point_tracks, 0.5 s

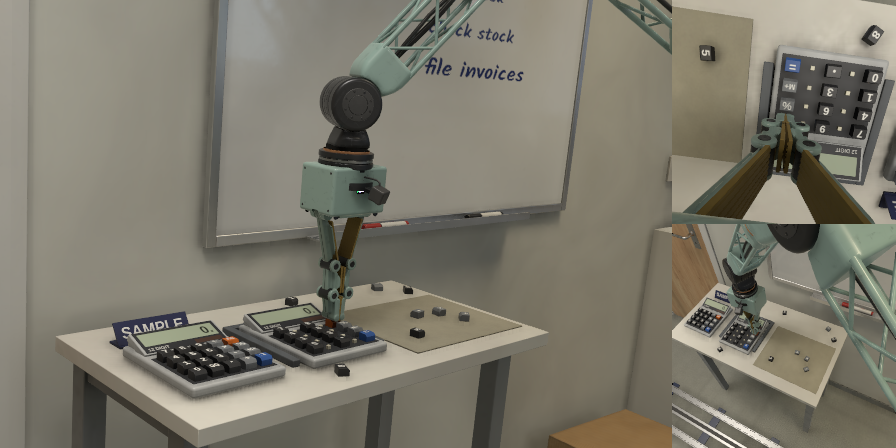R -4 138 1405, -8 98 19, -73 7 -68, 0. Base. Camera 1248, 8 -98 -19
0: (338.5, 235.4, 1.382)
1: (337.2, 304.6, 1.411)
2: (328.4, 306.2, 1.398)
base: (0.000, 0.000, 0.000)

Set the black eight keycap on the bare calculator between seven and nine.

0: (339.0, 230.5, 1.380)
1: (337.6, 299.8, 1.409)
2: (328.8, 301.4, 1.396)
